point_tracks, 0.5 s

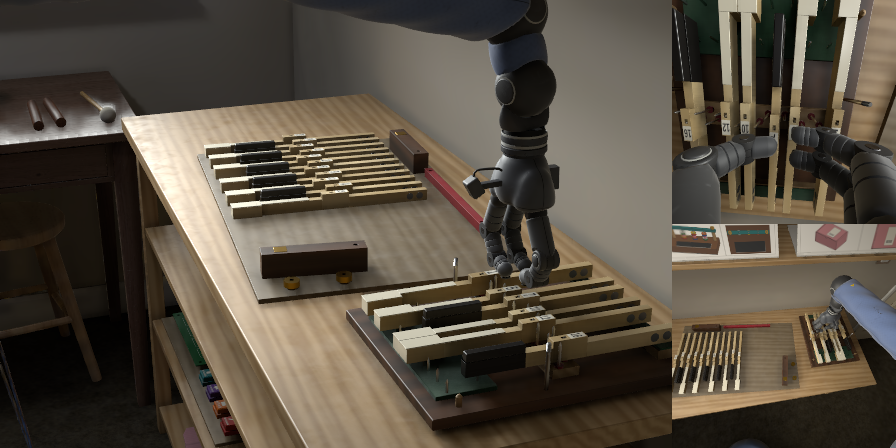R 250 73 1511, 4 94 34, -32 -31 89, 14, tips 0 -19 159, 15 17 160, -15 17 160. Base. Camera 714, -1 -93 -37
0: (522.0, 192.7, 1.470)
1: (526.0, 281.6, 1.496)
2: (514.2, 272.5, 1.527)
3: (0.000, -0.019, 0.159)
4: (0.015, 0.017, 0.160)
5: (-0.015, 0.017, 0.160)
base: (0.000, 0.000, 0.000)

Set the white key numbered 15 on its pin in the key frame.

0: (466.3, 159.6, 1.576)
1: (470.3, 243.3, 1.602)
2: (460.4, 235.4, 1.632)
